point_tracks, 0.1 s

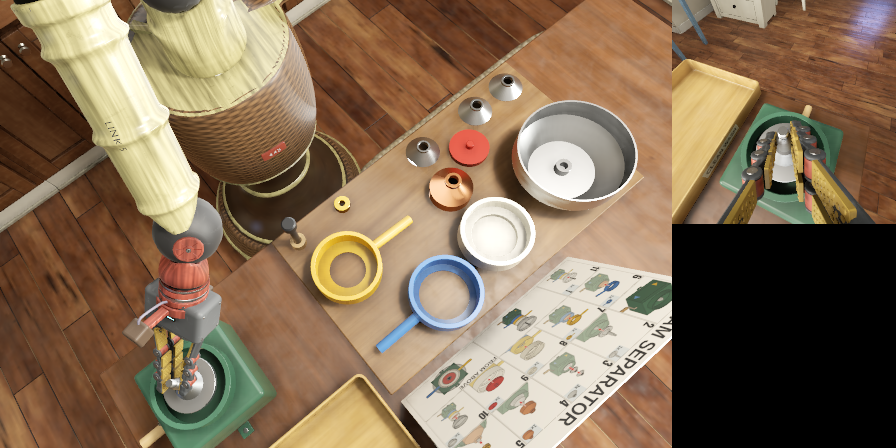R -240 235 734, -22 82 53, -89 -39 24, 17. Camera 939, -11 -34 -94
0: (180.8, 321.3, 0.670)
1: (186.7, 383.3, 0.729)
2: (167.2, 372.1, 0.738)

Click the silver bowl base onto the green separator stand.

0: (182.1, 321.4, 0.674)
1: (183.6, 380.7, 0.735)
2: (172.7, 374.5, 0.740)
